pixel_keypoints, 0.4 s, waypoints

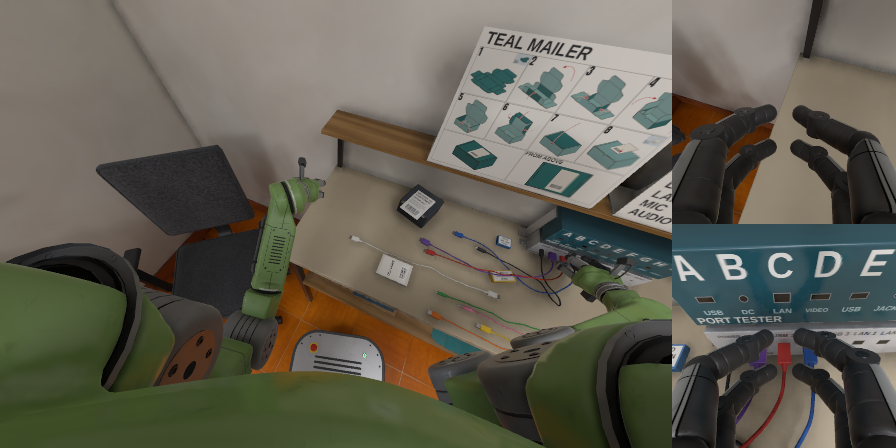R 744 118 698, 35 -35 87, 91 36 -22, 17, tips 18 -16 146, 18 16 147, -18 15 146, -18 -14 146. L -83 -127 749, 12 -28 95, 99 12 -8, 13, tips 18 15 146, 18 -14 147, -18 -14 147, -18 14 147. Base. Camera 733, 0 -52 -85

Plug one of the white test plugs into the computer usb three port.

R790594403752553416763559419t500501500i500498500r500500500 L465449500477443500471441499t500501501i500500500m500500500r500500500 B500500500
